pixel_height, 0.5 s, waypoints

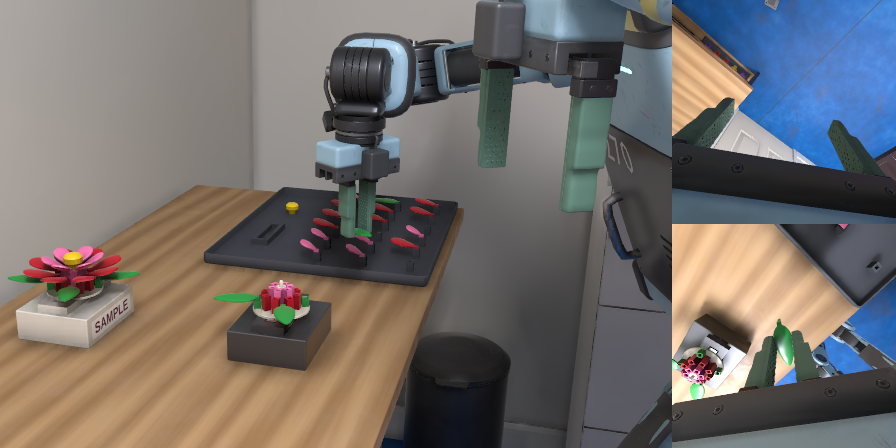R 34 353 1084, 0 100 0, 78 0 62, 20. L 139 139 561, -1 100 0, 27 0 -96, 110. Base. Camera 470, 1 31 95, 100 -2 0

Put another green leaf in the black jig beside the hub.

R326252116499397499497 L530169331500500500500
